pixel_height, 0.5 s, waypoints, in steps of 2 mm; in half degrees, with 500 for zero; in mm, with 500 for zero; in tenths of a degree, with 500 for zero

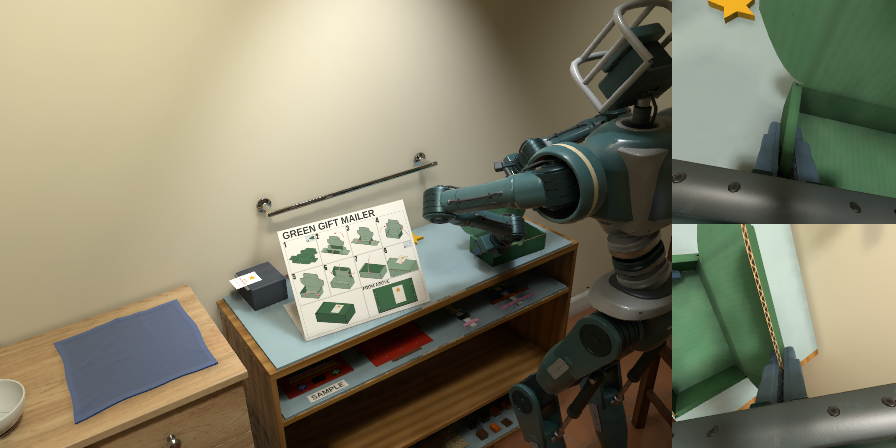R 483 813 1748, -26 80 54, -35 -60 72, 3. L 389 973 1638, -31 70 64, 90 0 44, 11. Base. Camera 1765, -3 46 89, 100 7 0

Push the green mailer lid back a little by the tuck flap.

R509180495495500497537 L479249398503502500517 B500500500
